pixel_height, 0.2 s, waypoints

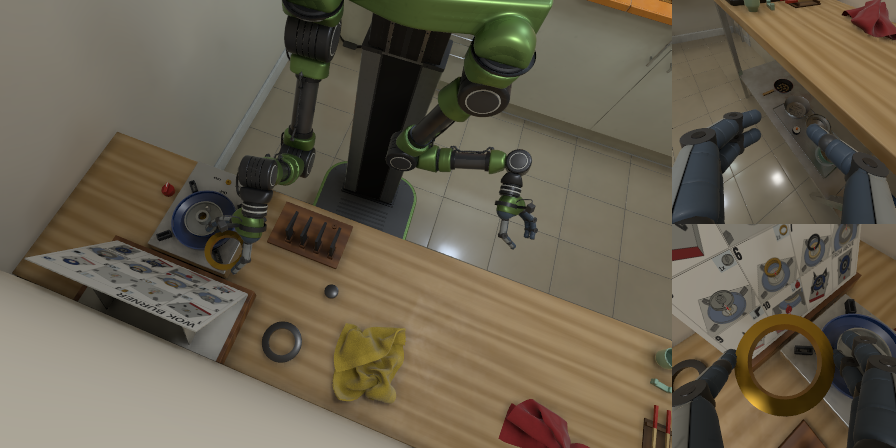R -240 994 346, -60 74 -30, -51 -6 86, 106, tips 0 -59 147, 12 70 146, -12 59 149. L 622 1148 447, 42 57 -70, -86 0 -51, 50, tips 0 34 145, 12 -33 147, -12 -33 147. Base. Camera 1190, 4 92 39, 100 -4 0

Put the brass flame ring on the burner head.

R204231207501496501486t500523502i500501500m500465500 L519238042500501499499t500500500i500501499m500501499 B500499500
